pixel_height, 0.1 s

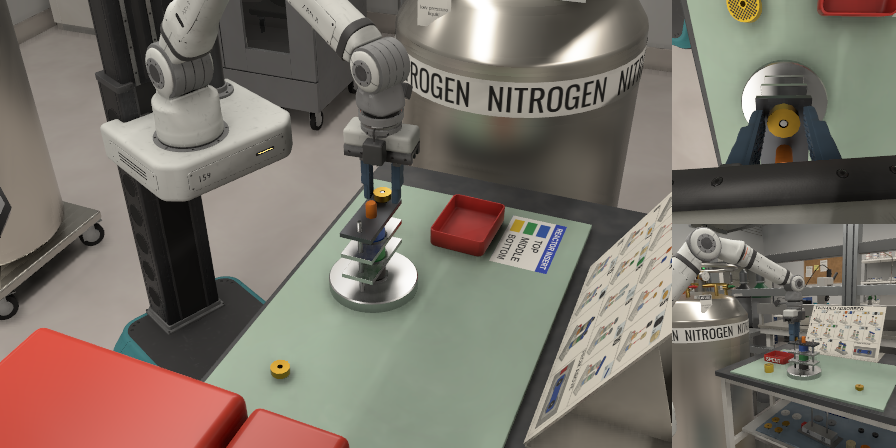R 40 732 1137, 0 100 1, 93 0 -37, 36. Base. Camera 900, -3 57 82, 100 5 0

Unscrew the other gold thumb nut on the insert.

R381191168500556501500 B500500500
